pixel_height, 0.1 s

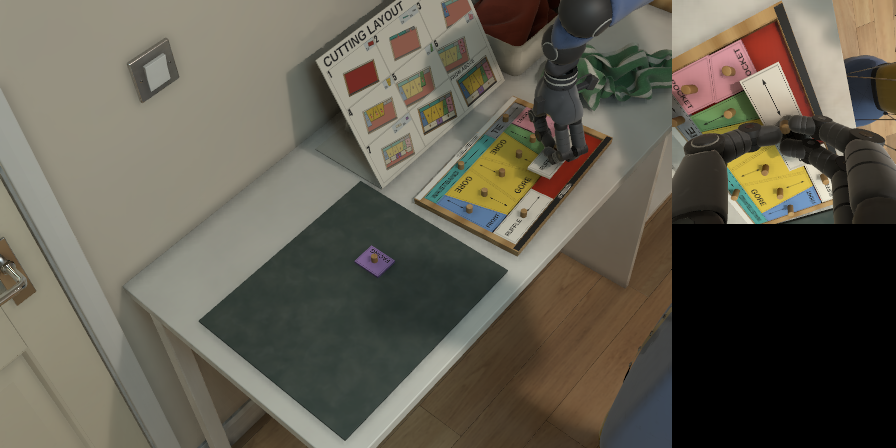R 316 1254 1234, 2 100 -3, 39 -3 -92, 1, tips 0 -14 159, 15 14 160, -15 6 158. Camera 1313, -7 76 65, 100 9 0

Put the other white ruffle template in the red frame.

R566145054501500498499t500505497i500494497m500500500
